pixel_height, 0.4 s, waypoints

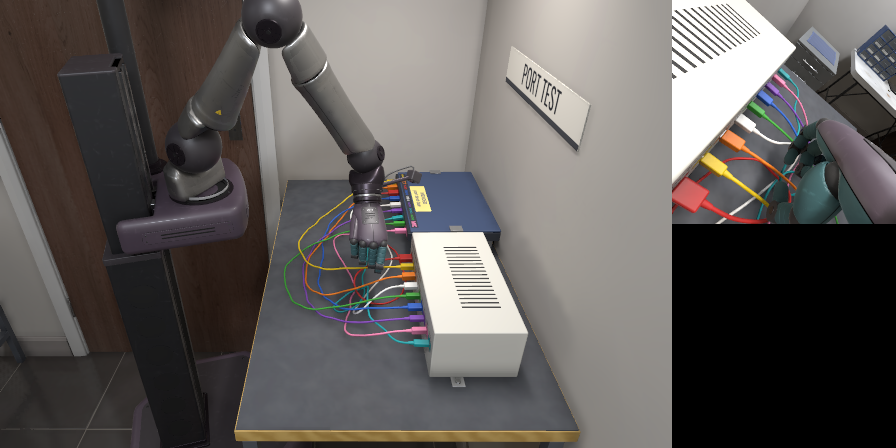R 77 632 854, 0 100 1, 3 1 -100, 11, tips 17 28 106, 18 65 108, 6 43 74, -10 40 66, -22 39 60. Base. Camera 710, -1 52 85, 100 1 0

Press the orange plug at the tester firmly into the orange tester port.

R377270076500505500499t501501500i499500500m500501500r500500499l501500500 B500500500
